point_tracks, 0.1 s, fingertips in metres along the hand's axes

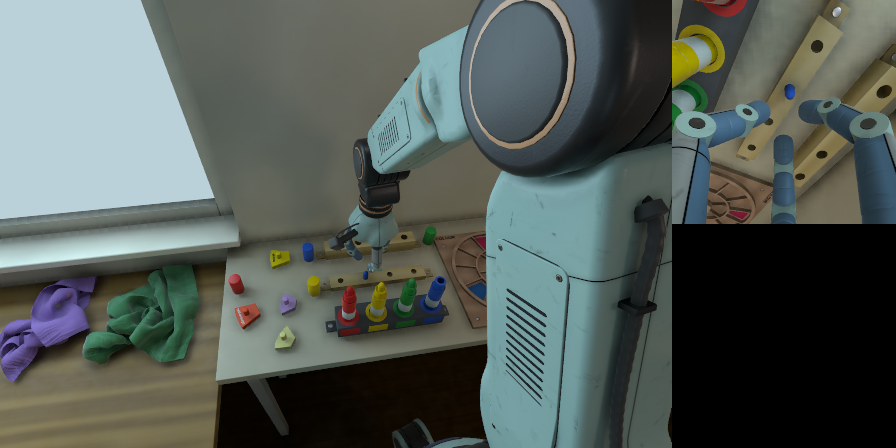R 70 72 692, 0 68 73, -15 -72 67, 27, tips 0 -21 147, 19 11 146, -19 10 146. Base. Camera 661, 0 -67 -74
0: (373.0, 217.6, 0.604)
1: (370.7, 266.2, 0.676)
2: (365.7, 248.3, 0.708)
3 thumb: (0.000, -0.021, 0.147)
4 index: (0.019, 0.011, 0.146)
5 middle: (-0.019, 0.010, 0.146)
base: (0.000, 0.000, 0.000)

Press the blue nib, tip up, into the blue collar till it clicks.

0: (371.3, 224.7, 0.627)
1: (369.1, 270.7, 0.700)
2: (364.4, 252.9, 0.732)
3 thumb: (0.000, -0.022, 0.147)
5 middle: (-0.019, 0.011, 0.146)
